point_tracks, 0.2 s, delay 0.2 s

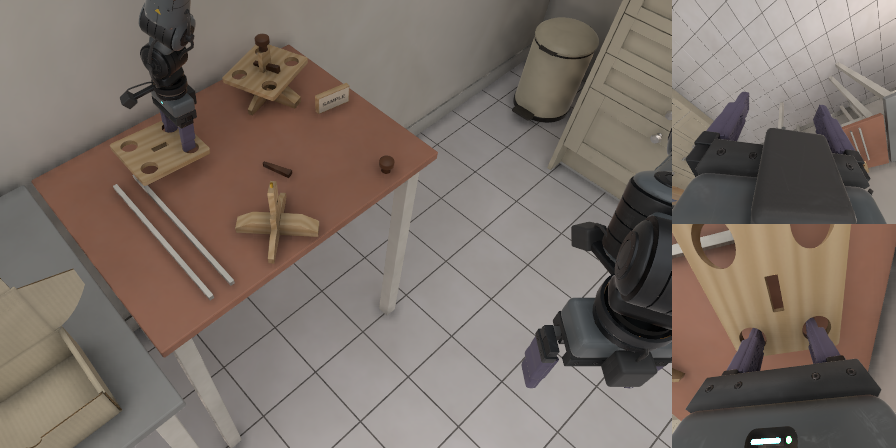R -346 -194 1230, -7 63 78, -67 -61 43, 59. L 261 158 594, 0 59 81, -100 0 0, 94. Base. Camera 935, 0 -59 -81
0: (170.5, 91.4, 1.137)
1: (188.9, 145.1, 1.213)
2: (169.3, 125.7, 1.247)
10: (626.6, 320.0, 0.497)
11: (525.9, 370.6, 0.594)
12: (632.5, 370.7, 0.594)
base: (0.000, 0.000, 0.000)

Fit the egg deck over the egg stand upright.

0: (186.0, 72.0, 1.052)
1: (199.2, 124.8, 1.139)
2: (185.8, 115.5, 1.153)
10: (627.0, 320.3, 0.497)
11: (526.2, 371.0, 0.593)
12: (632.9, 371.0, 0.593)
